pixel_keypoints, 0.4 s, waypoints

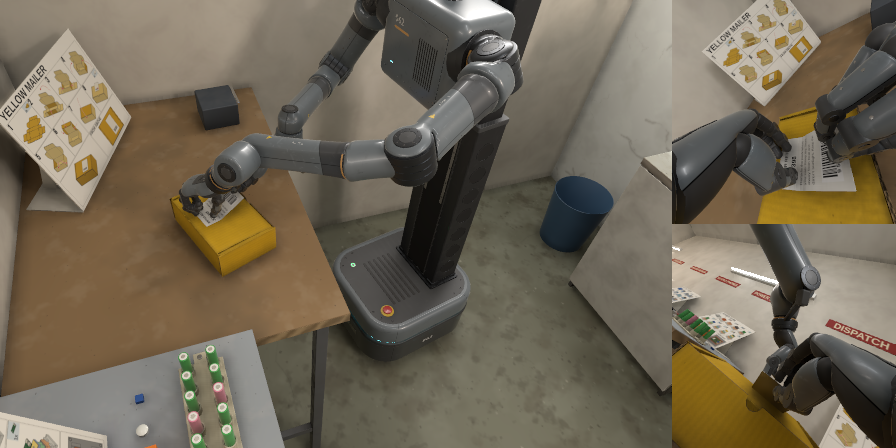R -245 -87 1220, -57 81 -12, -21 -29 -94, 5, tips 17 35 122, 24 57 123, 6 56 123, -14 43 57. L -310 -33 1192, -8 68 73, 94 30 -18, 24, tips 17 -27 123, 25 -67 125, 6 -67 125, -13 -40 67. Base. Camera 1743, 5 -69 -72

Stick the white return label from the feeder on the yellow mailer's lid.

R436383512409442509406439515t501501500i500500500m500499500r500500500 L365425505380487504360477505t499500501i500500500m500500500r500500500
